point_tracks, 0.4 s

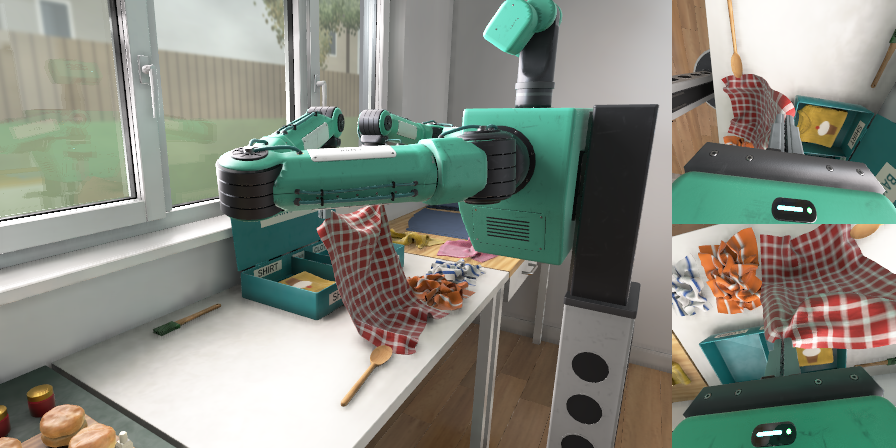R 107 -70 1270, 1 97 24, -57 20 -80, 2. L -26 -26 1072, 0 97 24, -82 -14 55, 2. Base. Camera 543, 0 -97 -24
0: (373.5, 154.9, 1.242)
1: (375.1, 197.5, 1.279)
2: (371.1, 198.7, 1.261)
10: (323.5, 161.0, 1.043)
11: (320.1, 211.4, 1.078)
12: (327.6, 212.6, 1.066)
base: (0.000, 0.000, 0.000)

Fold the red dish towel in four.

0: (373.5, 142.1, 1.234)
1: (374.9, 185.3, 1.270)
2: (371.3, 186.3, 1.254)
10: (322.5, 146.8, 1.037)
11: (318.9, 197.9, 1.073)
12: (327.0, 199.0, 1.060)
